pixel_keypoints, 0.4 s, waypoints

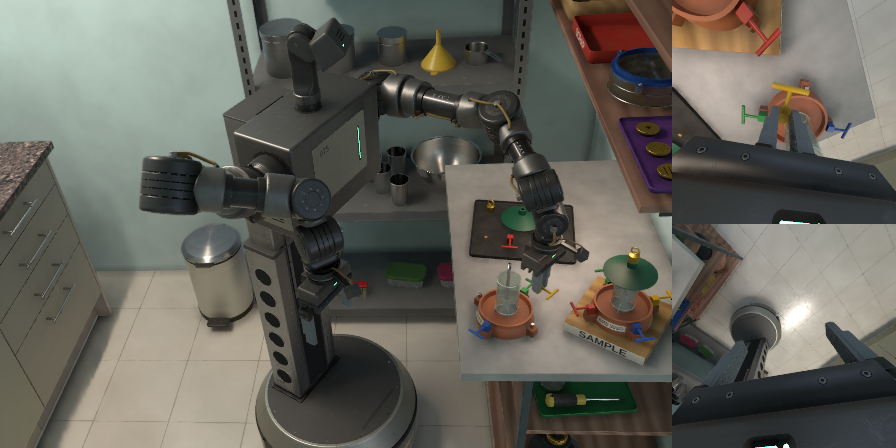R -13 189 1378, 9 78 62, -57 55 -61, 110. L 491 145 1665, 8 78 62, -75 45 -48, 15. Base. Camera 1321, -9 -78 -62

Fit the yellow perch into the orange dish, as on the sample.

R487574500 L702575500695633502700626497 B500500500
